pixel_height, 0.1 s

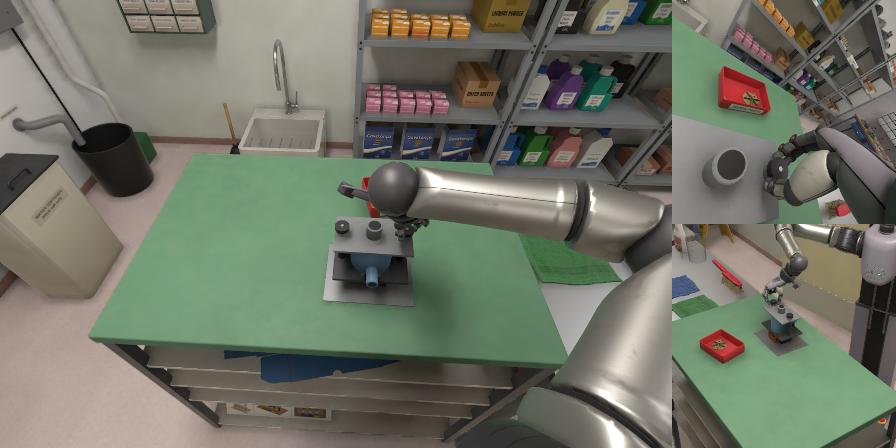R 131 466 403, 0 100 0, 67 0 74, 21, tips 11 22 104, 20 55 106, 5 56 105, -8 36 47. Base. Head -22 48. Camera 620, 0 74 67, 100 0 0

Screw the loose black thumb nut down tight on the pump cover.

R406228156500501500503t501498500i499503500m500502500r500500500 B500500500
